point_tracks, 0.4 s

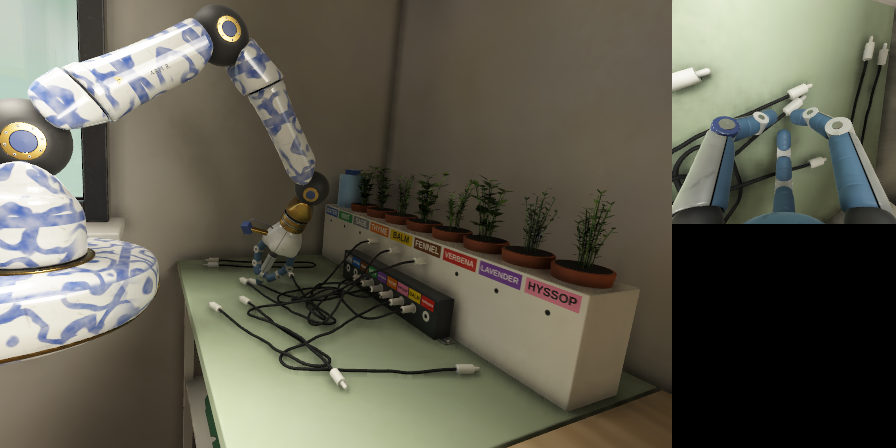R -172 120 912, -49 77 41, 18 -36 91, 19, tips 0 -18 146, 15 8 146, -15 9 146. Base. Camera 321, 8 -98 -17
0: (284.3, 235.2, 0.863)
1: (259.5, 277.8, 0.894)
2: (265.3, 269.8, 0.930)
3: (0.000, -0.018, 0.146)
4: (0.015, 0.008, 0.146)
5: (-0.015, 0.009, 0.146)
base: (0.000, 0.000, 0.000)

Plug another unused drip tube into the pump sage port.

0: (281.5, 241.9, 0.870)
1: (256.8, 284.0, 0.901)
2: (262.8, 275.8, 0.937)
